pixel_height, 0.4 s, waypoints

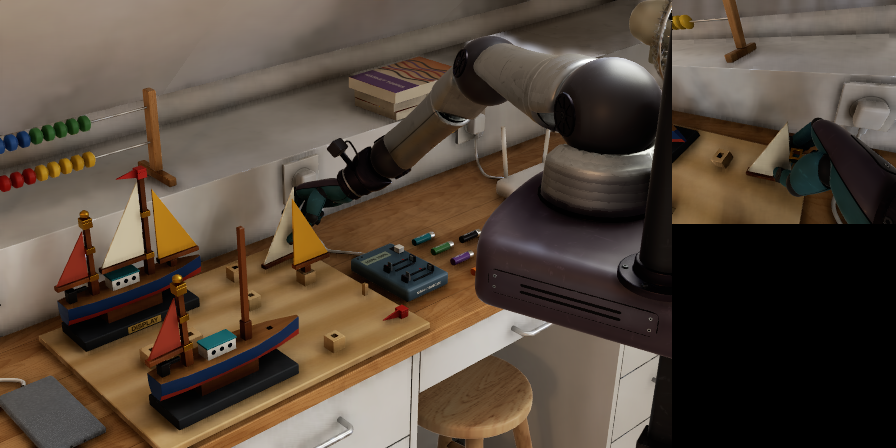R -91 835 1633, -49 76 -42, -65 0 76, 0, tips 15 39 124, 24 52 126, 6 53 125, -10 40 63, -21 39 57. Base. Camera 891, 0 45 90, 100 1 0

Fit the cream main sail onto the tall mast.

R288220084t501514495i498492497m500493497r500500496l500500497 B500501500
